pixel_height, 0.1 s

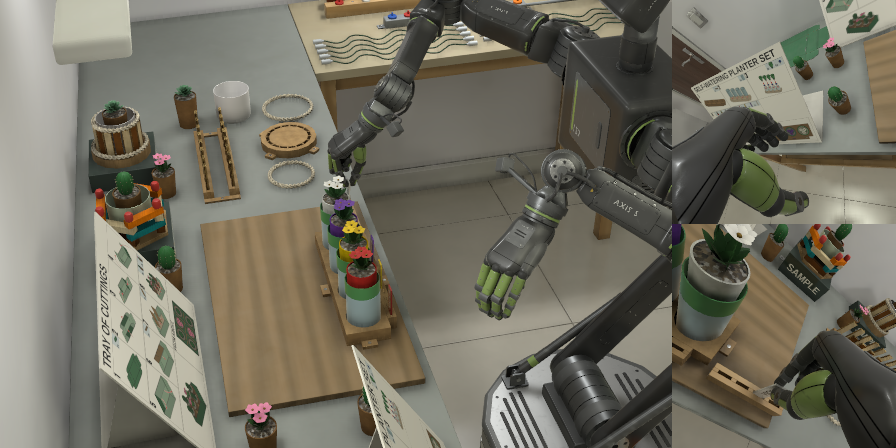R -18 1196 1796, 0 100 1, -98 1 -19, 0, tips 15 39 124, 17 53 126, 7 44 73, -9 41 64, -21 39 58. L 230 1036 1215, 0 100 0, 75 0 66, 66, tips 15 -6 125, 21 -87 126, 4 -88 126, -12 -88 122, -27 -89 109. Base. Camera 1301, -2 59 81, 100 4 0

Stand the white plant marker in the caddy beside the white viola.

R348175119500500502500t501509497i501493498m500500497r499500497l501500498 L502293265t500501500i500500500m500500500r500500500l500500500 B500500500
